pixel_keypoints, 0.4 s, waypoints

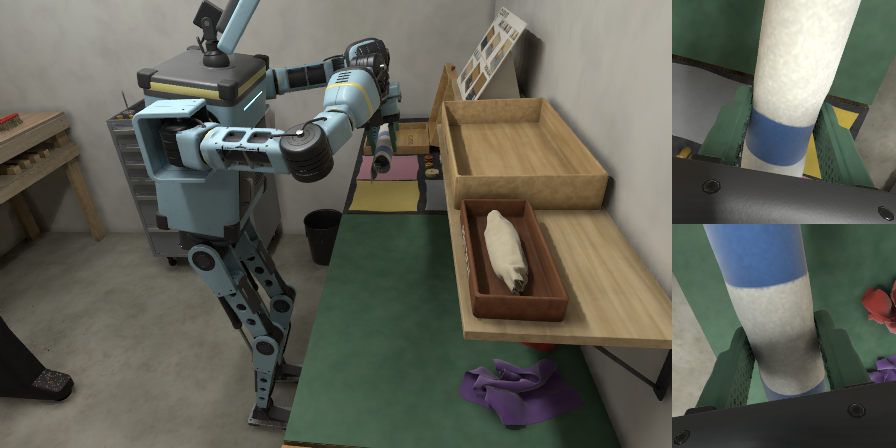R 128 -200 1204, 24 85 47, 96 -13 -25, 44. L 151 -283 1335, 25 84 48, -95 13 28, 44. Base. Camera 833, -8 -85 -52

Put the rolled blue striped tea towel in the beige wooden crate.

R538320499537388498557383500 L542295500541357499559352501 B503498500
